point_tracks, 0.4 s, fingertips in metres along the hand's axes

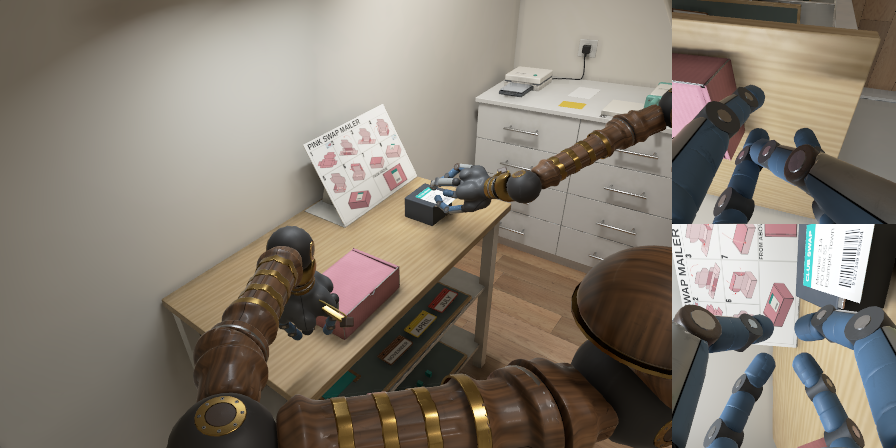R 315 -102 1449, -55 -3 84, -25 96 -13, 32, tips 0 -26 179, 26 0 178, 0 25 178, -25 0 178. L -52 229 1045, 9 66 75, 13 74 -66, 0, tips 0 -27 161, 32 -5 189, -1 -36 190, -32 -3 189. Base. Camera 1683, -10 -84 -54
0: (472.2, 187.7, 1.349)
1: (442.6, 180.7, 1.452)
2: (438.7, 197.1, 1.446)
3 thumb: (0.000, -0.026, 0.179)
4 index: (0.026, 0.000, 0.178)
5 middle: (0.000, 0.025, 0.178)
6 ring: (-0.025, 0.000, 0.178)
10: (303.0, 299.5, 0.955)
11: (311.3, 333.8, 1.038)
12: (310.4, 325.6, 1.051)
13 thumb: (0.000, -0.027, 0.161)
14 index: (0.032, -0.005, 0.189)
15 middle: (-0.001, -0.036, 0.190)
16 ring: (-0.032, -0.003, 0.189)
base: (0.000, 0.000, 0.000)

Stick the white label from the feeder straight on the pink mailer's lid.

0: (485.3, 191.7, 1.377)
1: (451.3, 179.8, 1.464)
2: (452.3, 196.4, 1.478)
4 index: (0.026, 0.000, 0.179)
5 middle: (0.000, 0.026, 0.178)
6 ring: (-0.026, 0.000, 0.178)
10: (302.9, 299.8, 0.955)
11: (311.3, 334.0, 1.038)
12: (310.4, 325.8, 1.052)
13 thumb: (0.000, -0.028, 0.160)
14 index: (0.031, -0.006, 0.189)
15 middle: (-0.001, -0.032, 0.190)
16 ring: (-0.031, -0.004, 0.189)
